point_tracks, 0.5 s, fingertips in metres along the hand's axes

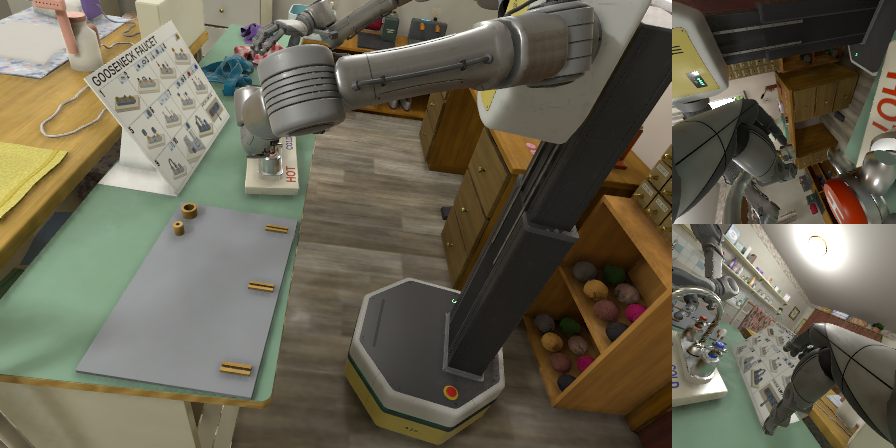R -184 -479 1195, -49 86 13, -44 -11 -89, 104, tips 9 -10 133, 25 112 135, 6 113 135, -11 113 131. L -62 -258 1051, 1 -23 97, -99 -15 -2, 20, tips 14 -26 134, 16 -77 135, 7 -47 80, -11 -44 71. Base. Camera 1479, 12 -75 -66
0: (291.9, 21.4, 1.179)
1: (283.7, 68.8, 1.250)
2: (259.4, 48.8, 1.140)
3 thumb: (0.009, -0.010, 0.133)
4 index: (0.025, 0.112, 0.135)
5 middle: (0.006, 0.113, 0.135)
6 ring: (-0.011, 0.113, 0.131)
10: (307.1, 122.1, 0.934)
11: (303.1, 121.6, 1.050)
12: (318.5, 124.0, 1.051)
13 thumb: (0.014, -0.026, 0.134)
14 index: (0.016, -0.077, 0.135)
15 middle: (0.007, -0.047, 0.080)
16 ring: (-0.011, -0.044, 0.071)
base: (0.000, 0.000, 0.000)

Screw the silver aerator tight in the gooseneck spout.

0: (292.0, 21.2, 1.178)
1: (283.8, 68.7, 1.250)
2: (259.6, 48.7, 1.139)
5 middle: (0.007, 0.113, 0.135)
10: (319.0, 122.6, 0.938)
11: (305.8, 122.3, 1.049)
12: (317.0, 122.7, 1.055)
13 thumb: (0.015, -0.033, 0.133)
14 index: (0.017, -0.067, 0.134)
